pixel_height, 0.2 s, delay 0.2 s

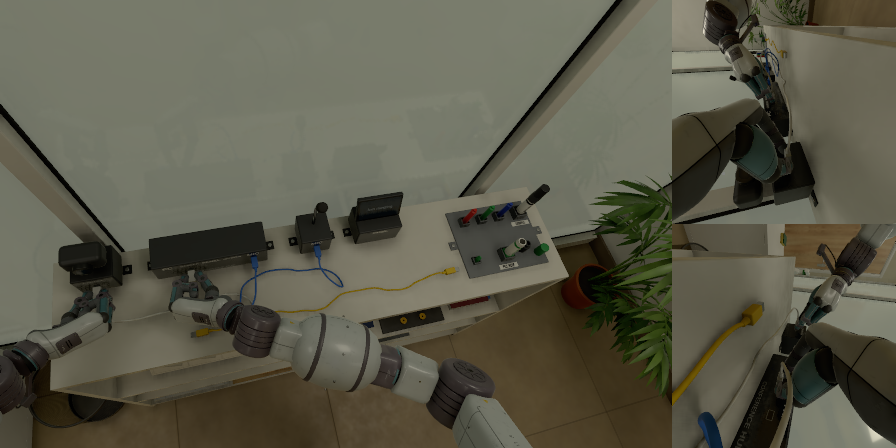R -212 1002 316, -26 48 84, -96 -2 -29, 2, tips 22 42 153, 24 73 155, 8 56 78. L -417 1003 266, -16 52 84, -97 7 -23, 2, tips 21 -43 153, 24 -73 155, 9 -56 78. Camera 1054, 12 90 43, 99 -13 0

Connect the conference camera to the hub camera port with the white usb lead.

R191276047505502506498t502523492i504476491m500500500 L094293048500500500498t503476492i504524491m500500501
